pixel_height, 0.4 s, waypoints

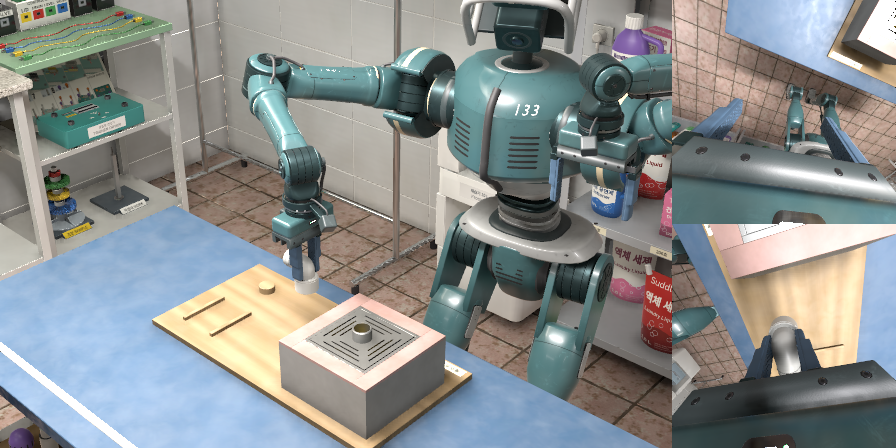R -76 939 1543, 1 100 1, -70 1 -72, 31. L 388 738 1401, 0 100 0, -80 0 59, 110. Base. Camera 1090, -1 48 88, 100 2 0

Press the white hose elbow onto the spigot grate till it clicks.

R346283195499499500469 L590201352
